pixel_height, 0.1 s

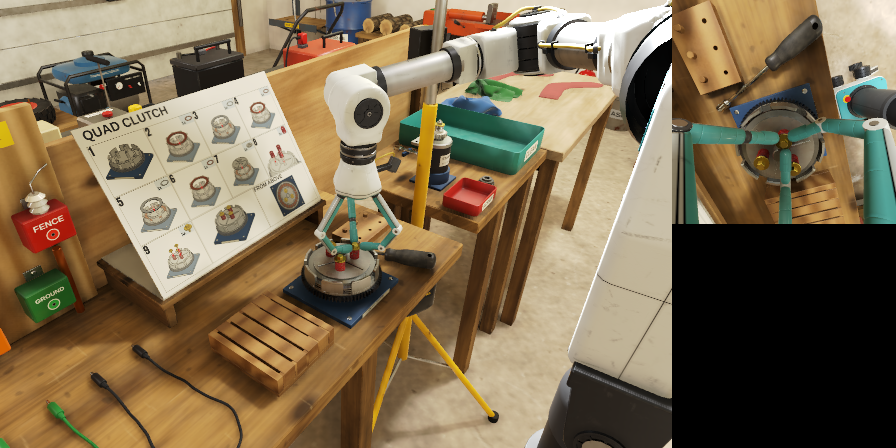R 35 539 717, 0 100 -1, 9 0 -100, 16, tips 0 -14 166, 14 4 166, -12 9 166. Base. Camera 591, 0 54 84, 100 0 0

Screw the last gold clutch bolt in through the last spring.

R353257051500578500485t500500500i496501499m502498499 B500500500
